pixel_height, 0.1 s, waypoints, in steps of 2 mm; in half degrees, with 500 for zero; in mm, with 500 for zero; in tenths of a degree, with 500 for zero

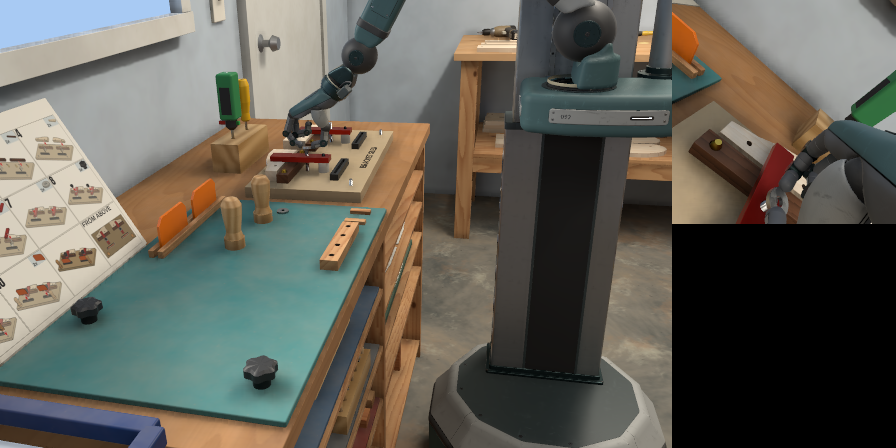R -81 410 1399, -5 100 -3, -96 -4 27, 10, tips 17 26 107, 18 59 109, 6 45 65. Base. Camera 1284, -1 39 92, 100 3 0

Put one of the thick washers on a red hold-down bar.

R305149436501499500490t500503499i501495497m500500500 B500500500
